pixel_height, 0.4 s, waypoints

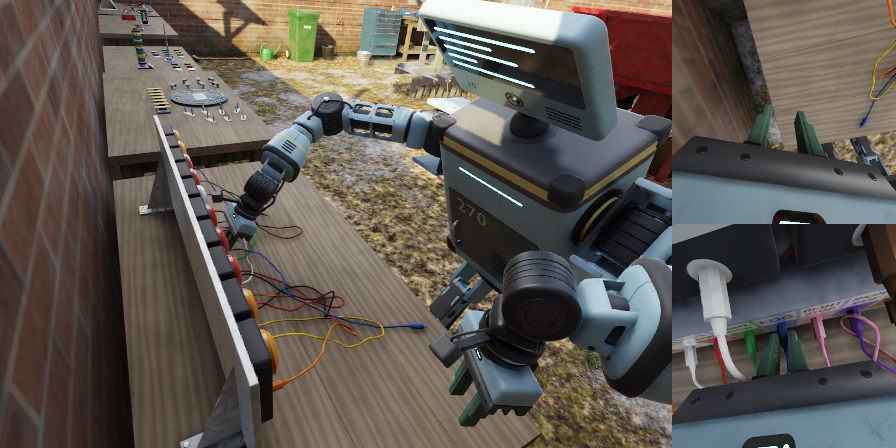R -255 645 771, -49 83 -25, -46 -1 89, 12. L 215 459 261, -9 100 -1, -5 0 100, 32. Base. Camera 686, 5 57 82, 100 -9 0

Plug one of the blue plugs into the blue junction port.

R222248042500499500520 L463402227 B500500500
